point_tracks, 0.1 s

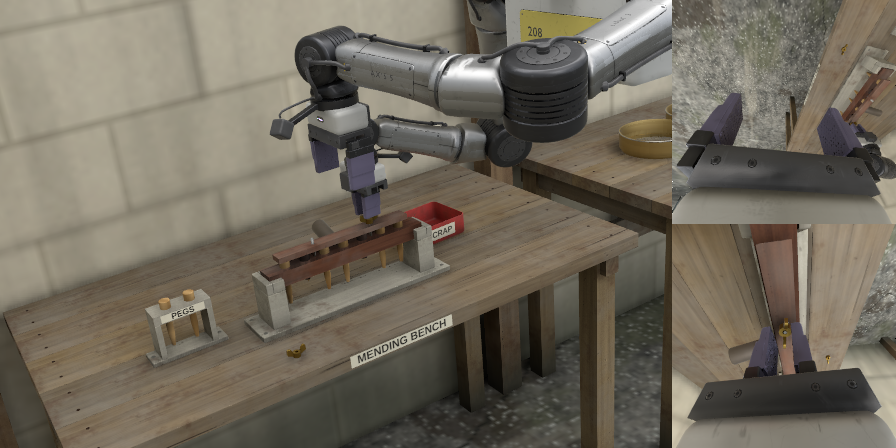R 66 -31 1776, 13 91 39, 55 26 -79, 20. L 12 -80 1259, 13 91 39, -49 -29 82, 94. Base. Camera 862, -13 -91 -39
0: (359.6, 154.3, 1.729)
1: (360.9, 205.7, 1.792)
2: (372.1, 210.5, 1.760)
10: (332.6, 91.3, 1.211)
11: (324.3, 160.8, 1.306)
12: (362.7, 178.8, 1.212)
base: (0.000, 0.000, 0.000)

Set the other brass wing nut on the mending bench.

0: (360.7, 157.2, 1.729)
1: (364.6, 209.5, 1.785)
2: (369.8, 212.2, 1.768)
10: (332.8, 91.4, 1.211)
11: (324.5, 160.9, 1.305)
12: (362.9, 179.0, 1.212)
